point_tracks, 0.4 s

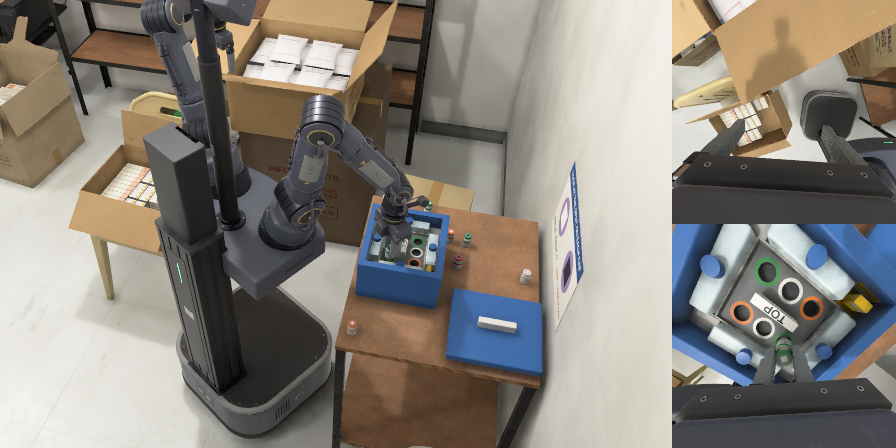R 150 65 1759, -2 70 72, 50 63 -60, 22. L -384 -537 2112, -2 70 71, 71 52 -48, 110. Base. Camera 1436, 2 -70 -72
0: (392.8, 216.0, 1.672)
1: (385.1, 241.6, 1.771)
2: (393.5, 251.7, 1.746)
10: (215.1, 27.5, 2.026)
11: (231.6, 68.6, 2.081)
12: (207.2, 53.2, 2.143)
base: (0.000, 0.000, 0.000)

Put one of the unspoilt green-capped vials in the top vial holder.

0: (392.2, 218.7, 1.678)
1: (385.4, 245.0, 1.775)
2: (392.2, 253.2, 1.754)
